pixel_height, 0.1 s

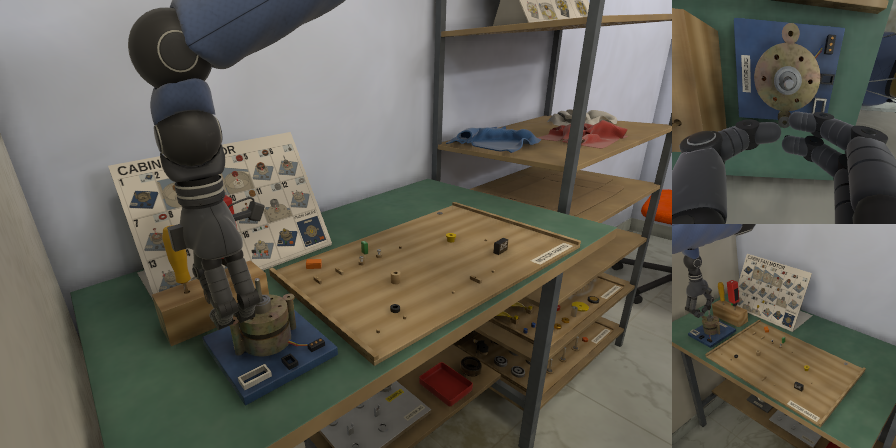R -186 346 505, 0 100 -1, 60 -1 -80, 4, tips 0 -15 158, 15 15 160, -15 9 159. Base. Camera 445, -3 39 92, 100 7 0

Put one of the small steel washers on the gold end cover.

R226318090500500500496t500503499i500495497m500501500 B500500500
